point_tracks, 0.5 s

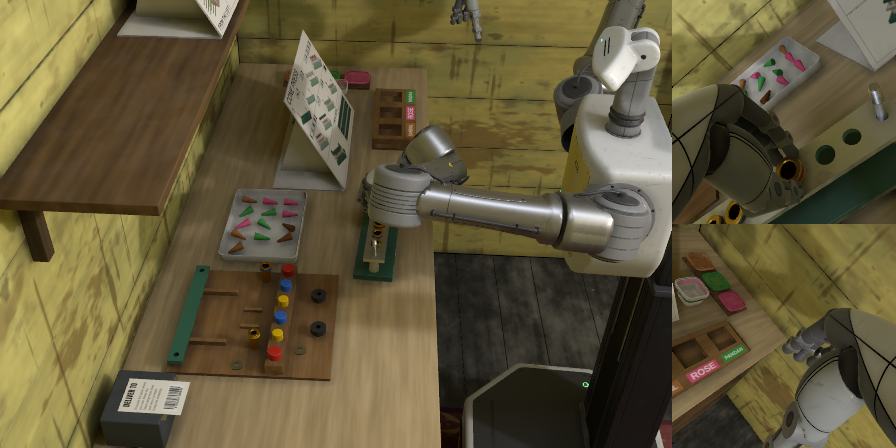R 346 -521 2068, 0 79 61, -31 -58 75, 104, tips 9 -10 133, 25 112 135, 7 113 135, -11 113 131. L 106 -37 1852, -1 77 64, 98 12 -14, 22, tips 15 -30 134, 26 -67 136, 7 -69 135, -12 -46 61. Base. Camera 1189, 0 -79 -61
0: (469.4, -16.8, 1.994)
1: (475.0, 36.7, 2.021)
2: (454.9, 18.4, 2.114)
3: (0.009, -0.010, 0.133)
4: (0.025, 0.112, 0.135)
5: (0.007, 0.113, 0.135)
6: (-0.011, 0.113, 0.131)
10: (381.5, 166.4, 1.776)
11: (388.0, 208.5, 1.849)
12: (370.6, 206.4, 1.855)
13: (0.015, -0.030, 0.134)
14: (0.026, -0.067, 0.136)
15: (0.007, -0.069, 0.135)
16: (-0.012, -0.046, 0.061)
base: (0.000, 0.000, 0.000)

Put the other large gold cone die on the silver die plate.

0: (469.6, -16.9, 1.994)
1: (475.2, 36.6, 2.021)
2: (455.1, 18.3, 2.114)
10: (381.7, 167.2, 1.776)
11: (385.3, 209.0, 1.851)
12: (373.4, 207.5, 1.855)
